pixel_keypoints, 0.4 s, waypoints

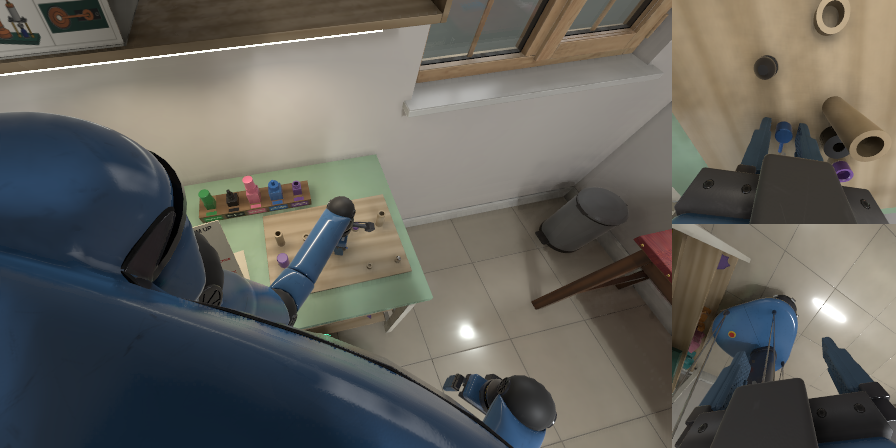R 304 398 647, 0 51 86, 82 49 -29, 94. L 13 76 963, 0 51 86, 18 -85 50, 33. Base. Head 30 59. Camera 891, 0 -51 -86

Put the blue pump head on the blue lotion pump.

R657761501 L503506500504526495502539505 B500500500 E497500
